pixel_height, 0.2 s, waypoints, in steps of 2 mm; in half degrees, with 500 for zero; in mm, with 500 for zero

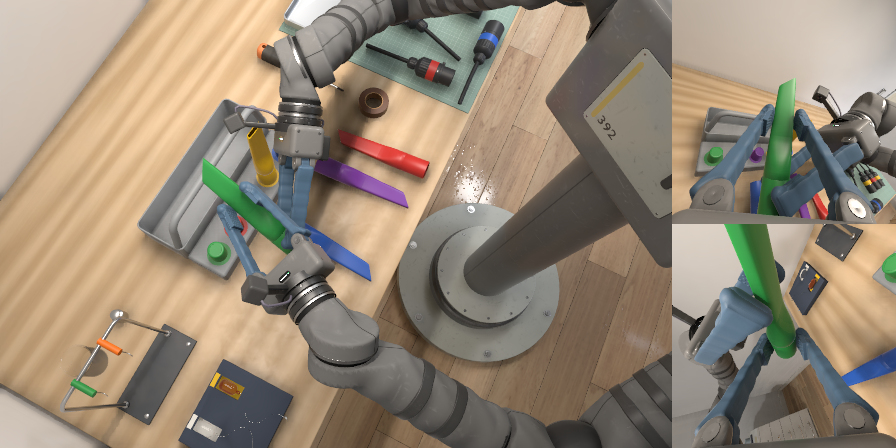R -62 751 214, -10 45 -89, -35 82 45, 34. L -126 694 244, -57 19 80, 71 -38 59, 29. Camera 1775, 1 96 30, 100 -1 0

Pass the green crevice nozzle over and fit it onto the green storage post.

R288234512500500500466 L239202540500500500517
